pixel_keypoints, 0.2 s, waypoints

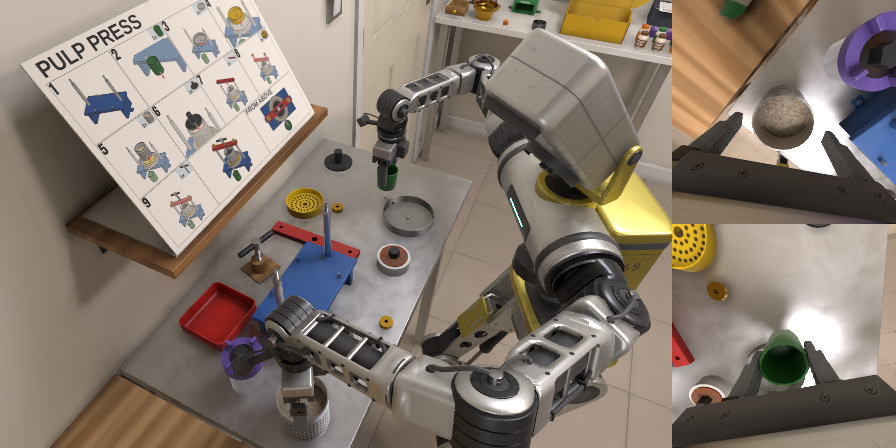R 134 -129 1257, 1 70 71, 45 -64 62, 54. L -60 287 826, 1 71 71, -7 -71 71, 110. Base. Camera 894, -1 -71 -71

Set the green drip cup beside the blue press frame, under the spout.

R552385465543454469553431466 L460693500 B500500500
